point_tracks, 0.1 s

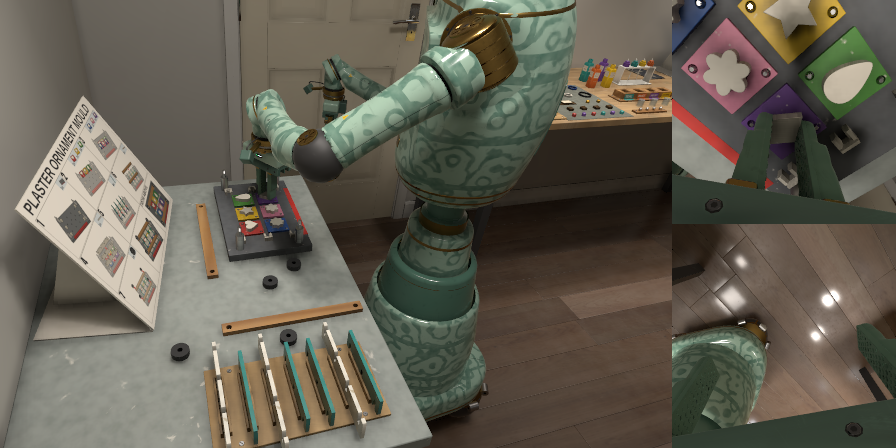R -19 -299 1614, -8 81 58, 13 -56 82, 110. L -168 -77 1193, -8 81 58, -80 -40 45, 20. Base. Camera 679, 8 -81 -58
0: (332.1, 96.7, 1.545)
1: (326.3, 140.3, 1.561)
2: (331.8, 123.9, 1.667)
10: (265.7, 146.5, 1.124)
11: (259.8, 188.1, 1.202)
12: (271.8, 194.2, 1.184)
base: (0.000, 0.000, 0.000)

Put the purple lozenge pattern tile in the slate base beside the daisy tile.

0: (332.1, 96.7, 1.545)
1: (326.3, 140.4, 1.561)
2: (331.8, 124.0, 1.667)
10: (265.5, 147.0, 1.125)
11: (258.2, 188.0, 1.205)
12: (273.6, 195.6, 1.182)
